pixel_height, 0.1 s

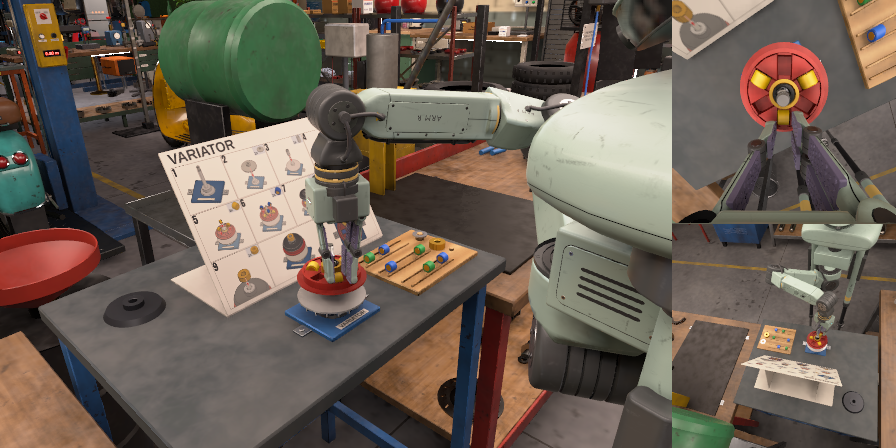R -6 389 697, 0 100 1, 95 0 30, 19. Camera 500, -1 41 91, 100 3 0

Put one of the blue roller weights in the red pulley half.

R347253131505495506500
